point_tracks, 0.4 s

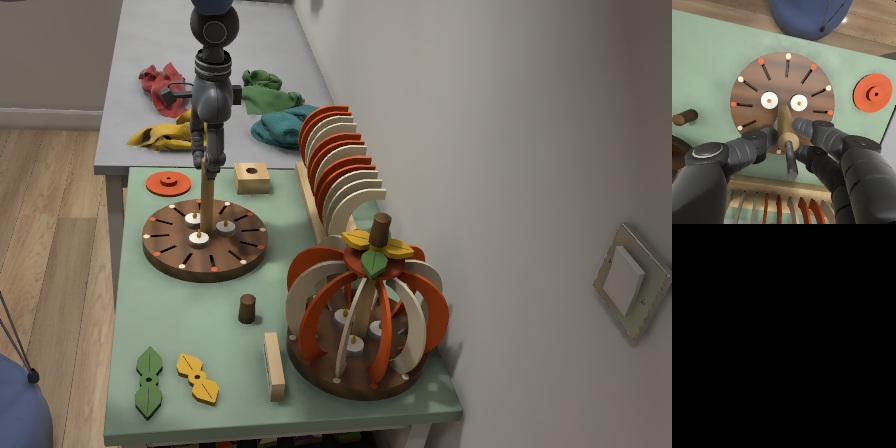R -229 -109 1241, -14 79 60, -31 -61 73, 12, tips 0 -17 176, 15 18 178, -15 16 178. Base. Camera 830, 13 -81 -57
0: (210.7, 103.5, 1.170)
1: (209.9, 167.6, 1.229)
2: (206.9, 158.0, 1.253)
3: (0.000, -0.017, 0.176)
4: (0.015, 0.018, 0.178)
5: (-0.015, 0.016, 0.178)
base: (0.000, 0.000, 0.000)

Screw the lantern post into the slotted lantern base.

0: (206.8, 103.5, 1.169)
1: (203.3, 165.4, 1.233)
2: (209.6, 160.6, 1.248)
3: (0.000, -0.009, 0.173)
4: (0.015, 0.009, 0.175)
5: (-0.015, 0.011, 0.177)
